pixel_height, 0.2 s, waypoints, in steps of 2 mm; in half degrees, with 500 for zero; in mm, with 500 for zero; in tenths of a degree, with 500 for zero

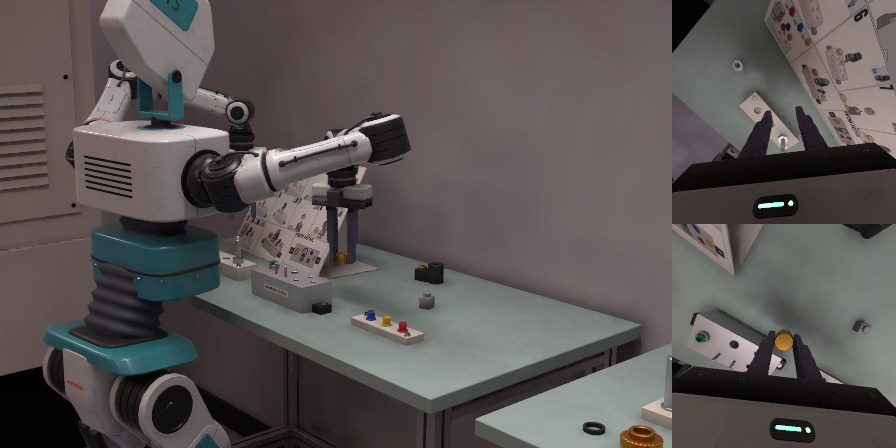R 15 542 2072, 1 100 0, 89 -1 -45, 33. L -239 505 2376, 0 100 0, 99 0 16, 44. Base. Camera 1462, 0 22 98, 100 0 0

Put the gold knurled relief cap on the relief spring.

R318251464500477501467 L241212478 B500500500
